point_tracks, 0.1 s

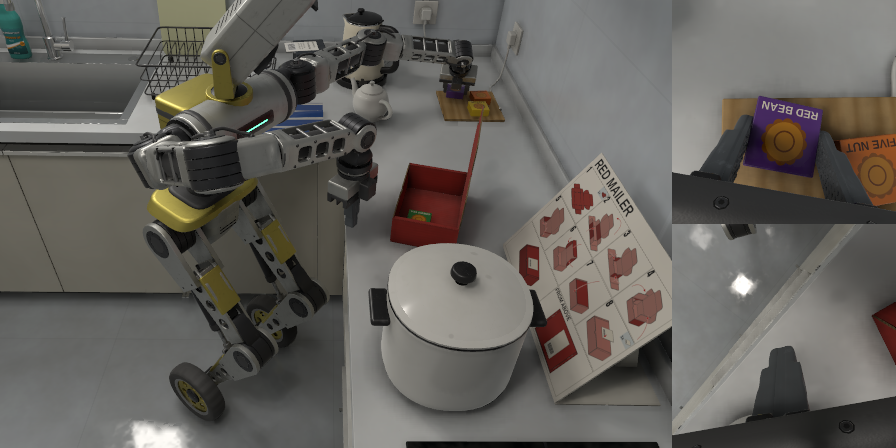R 32 -8 1189, -2 77 64, 58 -51 63, 0. L 393 -442 1878, 11 29 95, 97 16 -16, 55. Base. Camera 896, 2 -77 -64
0: (352.7, 171.3, 1.112)
1: (347.5, 221.4, 1.182)
2: (353.0, 216.6, 1.195)
10: (458.1, 68.8, 1.764)
11: (466.2, 90.0, 1.872)
12: (443.1, 87.2, 1.884)
base: (0.000, 0.000, 0.000)

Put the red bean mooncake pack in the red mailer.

0: (352.6, 171.3, 1.112)
1: (347.4, 221.4, 1.182)
2: (352.9, 216.5, 1.195)
10: (458.9, 60.9, 1.736)
11: (467.2, 83.3, 1.843)
12: (444.5, 80.0, 1.857)
